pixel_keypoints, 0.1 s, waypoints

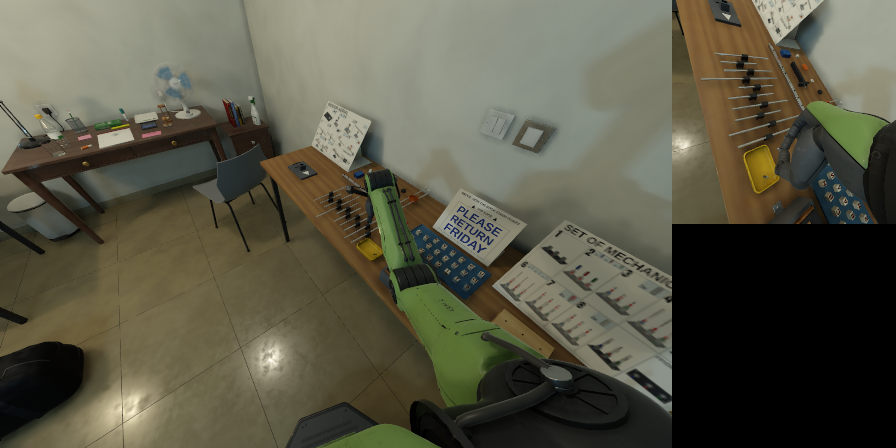R 122 -12 810, -5 82 57, 27 -54 80, 0, tips 18 37 106, 19 51 108, 6 45 63, -10 43 56. Base. Head -17 45. Camera 737, 0 -70 -71

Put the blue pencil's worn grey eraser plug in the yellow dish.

R537459527531505520532498530t500511494i503486490m500500500r500499500 B501500499 E502501
